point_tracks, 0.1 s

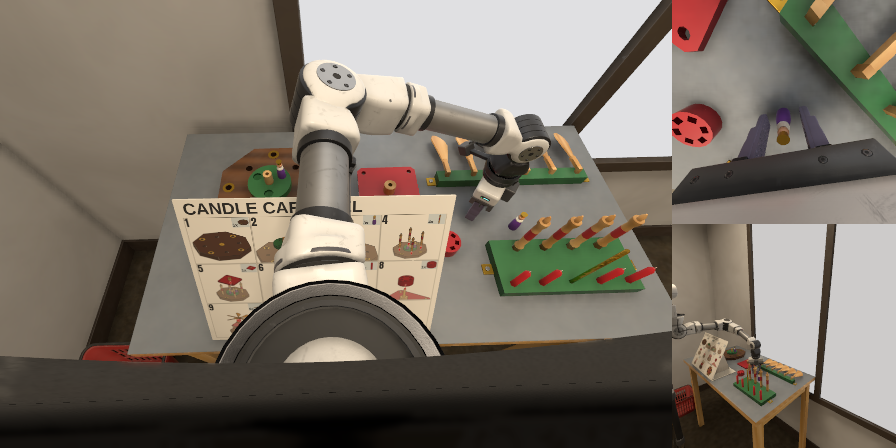R 327 -39 757, -1 49 87, 56 -72 41, 42. Base. Head -2 60. Camera 658, 0 -50 -87
0: (497.2, 174.7, 0.652)
1: (469.3, 216.0, 0.744)
2: (479.5, 197.4, 0.770)
base: (0.000, 0.000, 0.000)
head: (-0.033, 1.047)

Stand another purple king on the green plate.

0: (497.4, 174.4, 0.651)
1: (472.8, 209.6, 0.751)
2: (476.4, 203.0, 0.760)
